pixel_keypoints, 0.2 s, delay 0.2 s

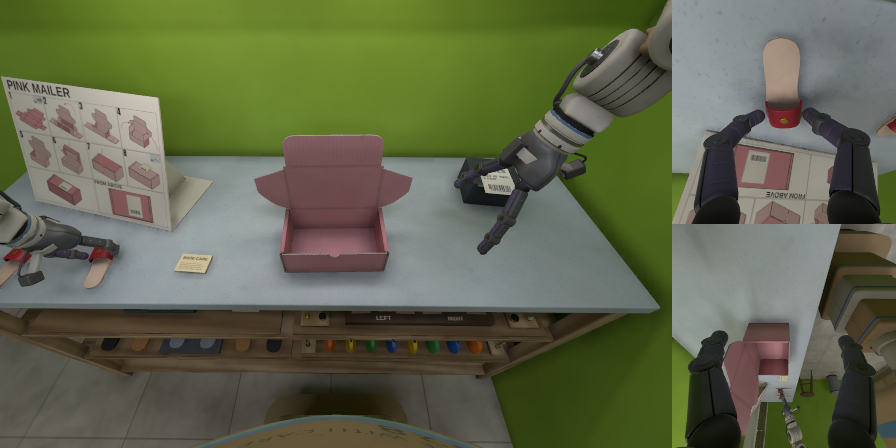R 235 -23 465, -35 59 73, -4 77 -64, 126, tips 0 -75 146, 0 74 147. L -528 64 595, -5 34 94, -98 14 -10, 45, tips 0 31 146, 0 -31 147. Base. Head 0 50. Camera 527, 0 -64 -77

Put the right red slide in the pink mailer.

R697400496624438497649532497t500500499i500500500 L219523534258546530278543526t500489498i500516497 B500500500
